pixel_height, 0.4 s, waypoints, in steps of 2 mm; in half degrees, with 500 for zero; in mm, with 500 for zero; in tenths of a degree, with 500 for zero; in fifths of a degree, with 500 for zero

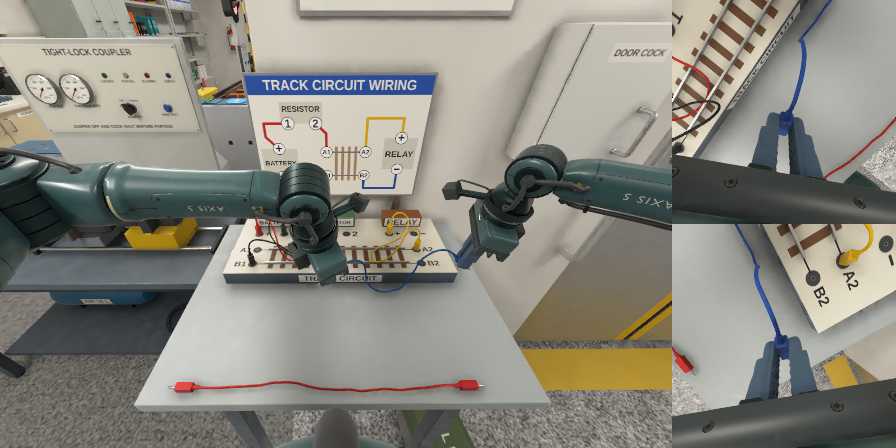R 254 361 366, -12 98 16, 27 -13 95, 12. L -16 361 327, 11 96 26, 42 19 -89, 12. Base. Head 0 37. Camera 1318, 0 60 80, 100 0 0

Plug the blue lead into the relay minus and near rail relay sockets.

R457228481513513540488 L385252481520481459488 B500500500
